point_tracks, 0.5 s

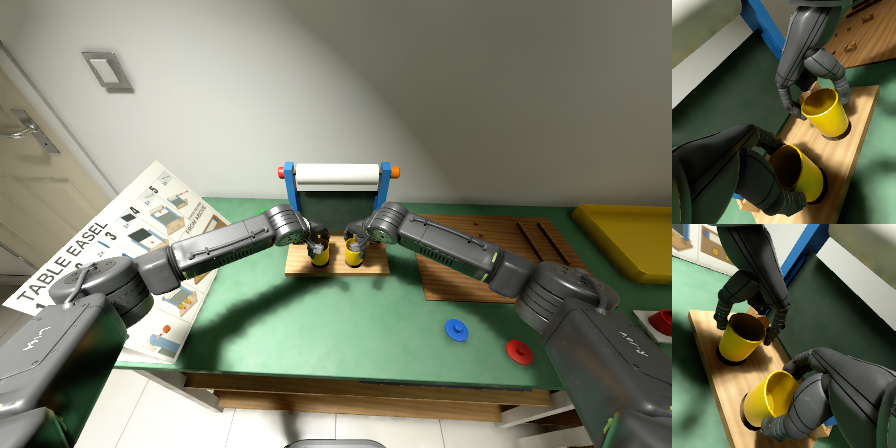R 54 66 703, -2 71 70, -45 -63 63, 48, tips 13 10 105, 21 71 105, 5 70 105, -9 36 47, -18 35 43. L -50 68 702, 2 70 71, -45 64 -62, 52, tips 13 -11 104, 20 -80 107, 5 -72 105, -9 -35 47, -18 -35 43. Base. Head 0 45. Camera 626, 0 -71 -71
0: (357.9, 215.2, 0.619)
1: (360.8, 255.5, 0.681)
2: (348.5, 238.6, 0.724)
3: (0.013, 0.010, 0.105)
4: (0.021, 0.071, 0.105)
5: (0.005, 0.070, 0.105)
6: (-0.009, 0.036, 0.047)
7: (-0.018, 0.035, 0.043)
10: (313.5, 216.3, 0.616)
11: (310.4, 256.7, 0.679)
12: (323.3, 238.6, 0.724)
13: (0.013, -0.011, 0.104)
14: (0.020, -0.080, 0.107)
15: (0.005, -0.072, 0.105)
16: (-0.009, -0.035, 0.047)
17: (-0.018, -0.035, 0.043)
base: (0.000, 0.000, 0.000)
head: (0.001, 0.784)

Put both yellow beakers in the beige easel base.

0: (357.2, 222.0, 0.637)
1: (359.1, 258.7, 0.704)
2: (349.7, 245.6, 0.738)
3: (0.013, 0.020, 0.104)
4: (0.020, 0.065, 0.105)
5: (0.005, 0.065, 0.104)
6: (-0.009, 0.036, 0.046)
10: (313.8, 223.2, 0.634)
11: (312.5, 259.8, 0.703)
12: (322.5, 245.5, 0.738)
13: (0.013, -0.020, 0.104)
15: (0.005, -0.063, 0.104)
head: (-0.001, 0.785)
